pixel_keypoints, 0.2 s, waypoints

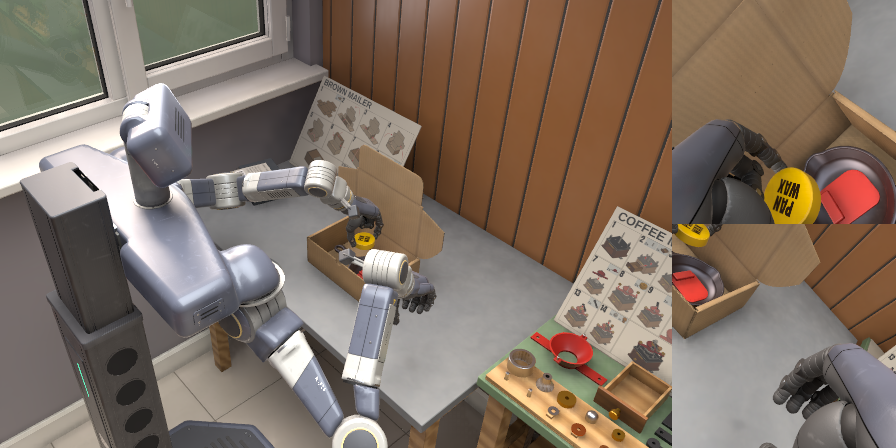R 138 183 1391, -1 79 61, 56 -50 66, 35, tips 15 22 124, 21 71 126, 4 72 126, -13 72 121, -27 75 109. L 69 37 1666, -1 79 61, -87 30 -40, 29, tips 15 -18 124, 16 -80 125, 7 -45 63, -10 -42 56, -22 -42 51. Base. Camera 1175, 1 -79 -61

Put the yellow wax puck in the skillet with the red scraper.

R569565500559640501570620498t499500500m500500500r500500500l500500500 L540471487533534489544526487t501479496i502523496m500500500r500500500l501501501 B500500500
